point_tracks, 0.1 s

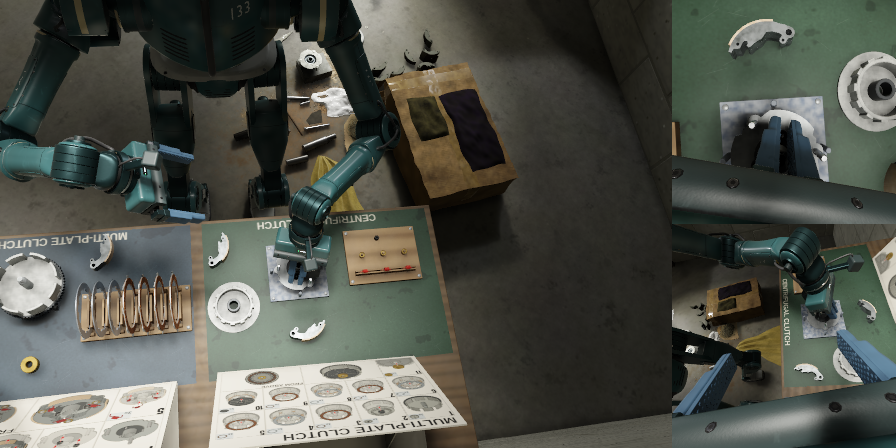R -259 -65 998, 63 12 77, 25 90 -34, 110. L -86 116 1210, -18 72 67, -98 -19 -7, 9. Base. Camera 2036, 13 -37 -92
0: (128.2, 174.6, 0.906)
1: (184.0, 155.3, 1.020)
2: (195.9, 219.7, 0.976)
10: (303.4, 237.4, 1.131)
11: (288.6, 275.4, 1.209)
12: (301.9, 277.9, 1.211)
base: (0.000, 0.000, 0.000)

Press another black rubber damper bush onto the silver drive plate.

0: (128.2, 174.5, 0.906)
1: (184.0, 155.2, 1.021)
2: (195.9, 219.6, 0.976)
10: (303.4, 237.2, 1.130)
11: (290.6, 275.7, 1.209)
12: (300.0, 277.4, 1.210)
